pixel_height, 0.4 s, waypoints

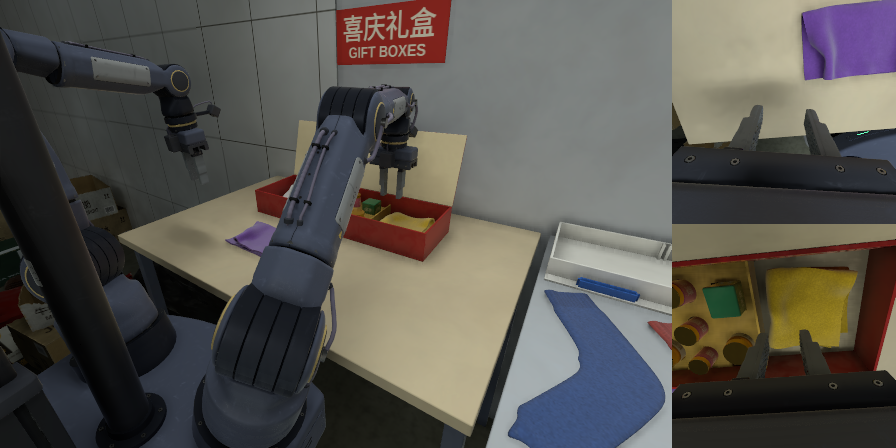R 138 314 833, 0 100 0, 82 0 -57, 34. L -351 253 811, 6 100 6, 70 0 -71, 46. Base. Camera 433, -1 44 90, 100 3 0

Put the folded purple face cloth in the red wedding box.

R390179154500500500508 L198176180 B500500500
